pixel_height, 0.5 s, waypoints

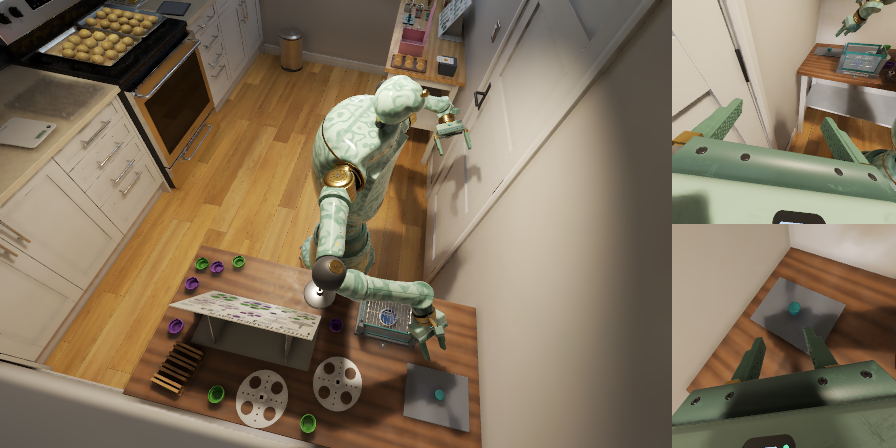R 385 1009 215, 37 71 -60, -86 1 -51, 55. L 584 904 1021, 21 34 -92, -96 27 -12, 110. Base. Camera 1164, 6 83 56, 100 -7 0

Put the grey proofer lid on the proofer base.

R435387096496429498500 L454149259 B500500500
